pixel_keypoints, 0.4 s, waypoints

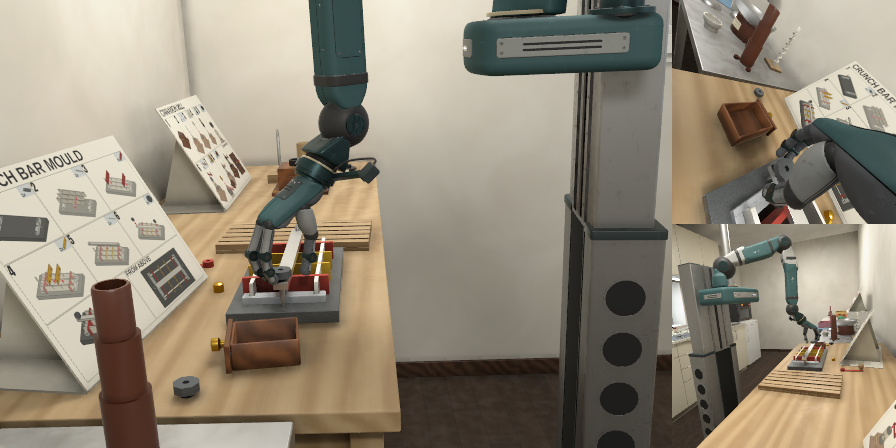R -71 69 1032, 5 96 26, -88 16 -45, 41, tips 16 20 124, 24 75 126, 7 77 125. Base. Camera 412, -5 -96 -26

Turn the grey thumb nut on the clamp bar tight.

R443444526466555522432564528t500500500i500500500m499496500 B500500500
